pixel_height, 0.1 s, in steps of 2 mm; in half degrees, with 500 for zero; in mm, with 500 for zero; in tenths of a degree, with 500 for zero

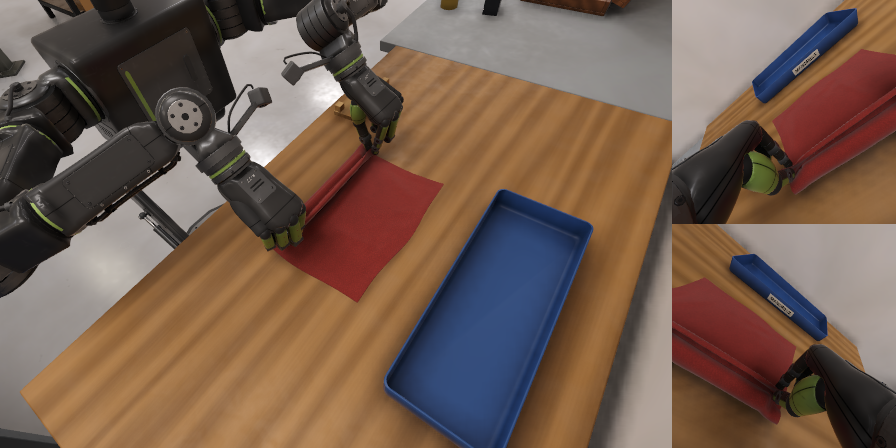R -109 463 318, 3 100 -2, 80 -3 -60, 0, tips 15 37 125, 18 51 125, 6 43 68, -10 40 61, -21 40 55. L 32 466 509, 1 100 -1, -79 2 61, 0, tips 15 -35 125, 17 -49 125, 6 -45 63, -10 -41 57, -22 -41 52. Base. Camera 1376, -7 81 59, 100 8 0

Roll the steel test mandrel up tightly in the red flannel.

R290239451500500500500t501513495i501489496m500500498r500501497l500500499 L373150450500500500500t502486496i502513495m500500500r500499499l500500500 B500500500
